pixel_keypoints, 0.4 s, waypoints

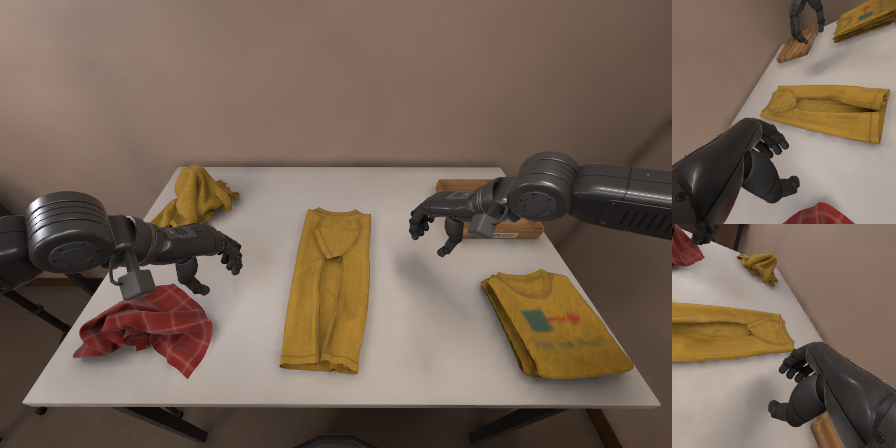R 184 34 561, -4 70 72, -65 -56 51, 42, tips 15 18 125, 21 76 126, 4 75 125, -13 76 122, -27 78 109. L -207 95 504, 4 70 71, -67 55 -50, 42, tips 15 -19 124, 21 -76 125, 4 -76 125, -12 -76 121, -27 -78 109. Base. Head 0 42. Camera 1347, 0 -69 -72

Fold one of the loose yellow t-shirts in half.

R574571402552653400537601425t500499500i500500500m500500500r500500500l500500500 L393580514415665492437615507t500500500i500500500m500500499r500500500l500500500 B500500500 E499500
